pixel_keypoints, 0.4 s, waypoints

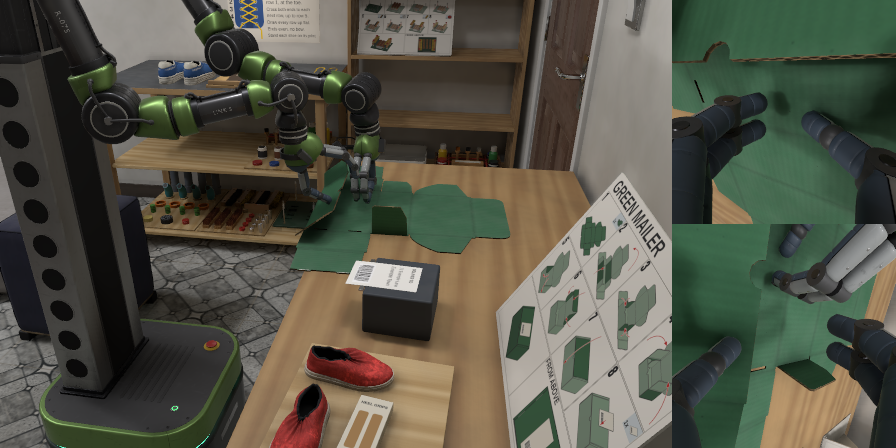R 7 -87 1295, 68 58 45, 70 -69 -18, 66, tips 0 -42 146, 12 40 146, -12 40 146. L 66 -67 1376, -7 100 -5, 35 7 93, 26, tips 0 22 145, 12 -21 147, -12 -21 147. Base. Camera 1378, -1 -90 -44

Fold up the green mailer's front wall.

R444387497475456499500405496t500492501i500500500m500500500 L530387505529465510521460499t500516503i500499500m500499500
